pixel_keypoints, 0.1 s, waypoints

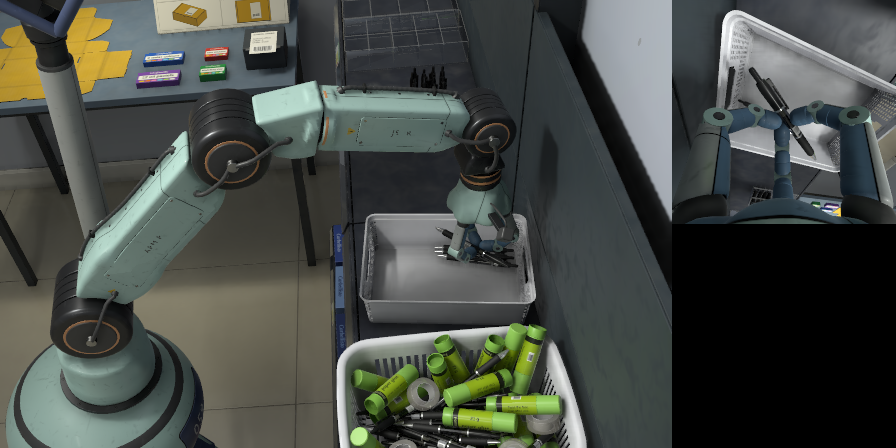R 226 41 1223, 9 72 69, -97 -10 23, 7, tips 0 -12 130, 15 7 131, -6 1 131. Base. Camera 1012, -8 -71 -69

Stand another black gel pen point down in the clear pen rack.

R641451502644536503632533501t500501499i492497495m508498495 B500500500
